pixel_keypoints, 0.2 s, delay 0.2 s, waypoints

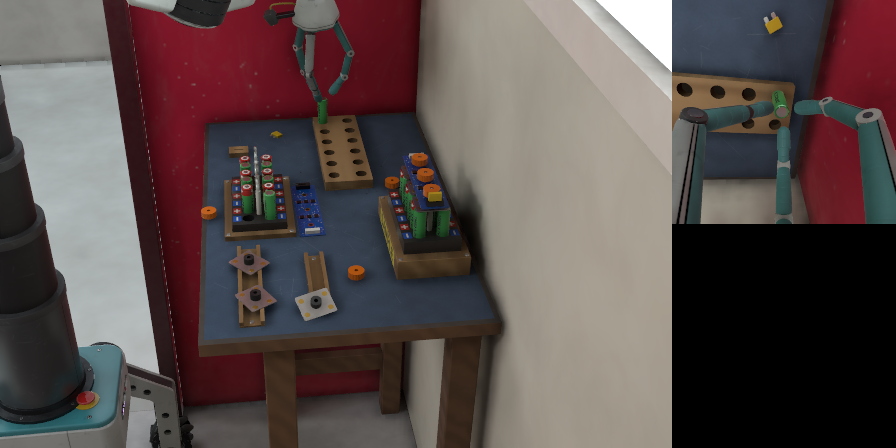R -27 -256 1713, 6 76 65, 29 -64 71, 26, tips 0 -19 200, 17 10 199, -17 10 200. Camera 804, -1 -84 -55

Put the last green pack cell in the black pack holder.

R480230505481322505488303505t500500500i500500501m500500500
